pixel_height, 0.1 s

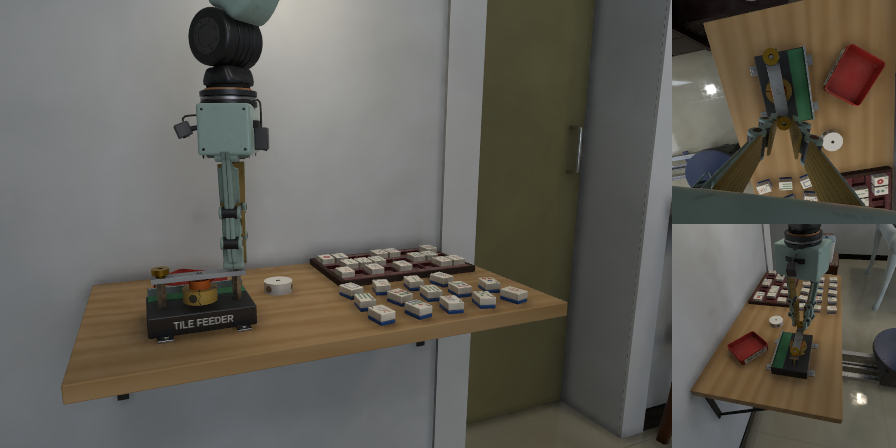R -170 196 803, 0 100 0, -5 0 100, 25. Camera 312, 0 18 98, 100 0 0

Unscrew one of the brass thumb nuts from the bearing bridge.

R234251116500477500494
